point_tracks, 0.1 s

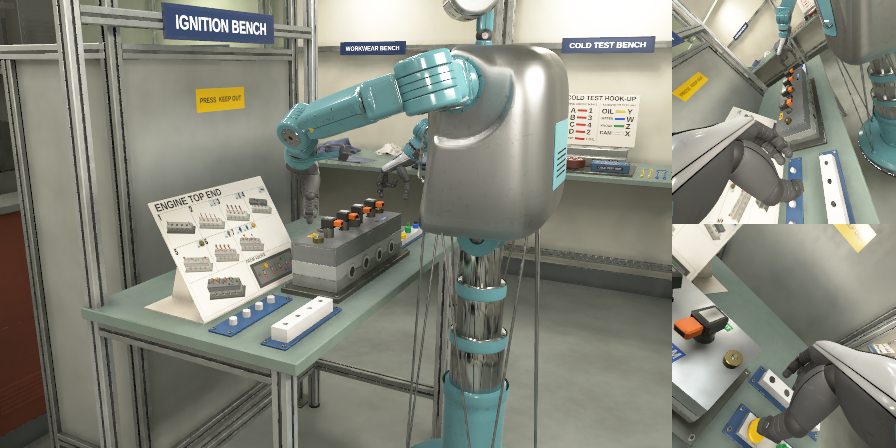R 179 -91 1943, 2 97 25, -88 -10 46, 44, tips 15 6 124, 15 87 125, 6 43 74. L -55 -20 1310, 0 97 25, 3 25 -97, 32, tips 16 -23 124, 24 -70 125, 6 -70 125. Base. Camera 572, 0 -97 -25
0: (392.3, 155.7, 1.912)
1: (401.6, 194.7, 1.928)
2: (382.8, 193.0, 1.957)
3: (0.015, 0.006, 0.124)
4: (0.015, 0.087, 0.125)
5: (0.006, 0.043, 0.074)
10: (308.0, 157.1, 1.280)
11: (308.7, 216.5, 1.285)
12: (309.1, 210.6, 1.335)
13: (0.016, -0.023, 0.124)
14: (0.024, -0.070, 0.125)
15: (0.006, -0.070, 0.125)
base: (0.000, 0.000, 0.000)

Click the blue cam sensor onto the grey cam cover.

0: (399.2, 159.7, 1.961)
1: (408.1, 197.6, 1.976)
2: (389.7, 195.9, 2.006)
10: (308.0, 157.1, 1.280)
11: (308.8, 216.5, 1.285)
12: (309.1, 210.6, 1.335)
13: (0.016, -0.024, 0.124)
15: (0.006, -0.071, 0.125)
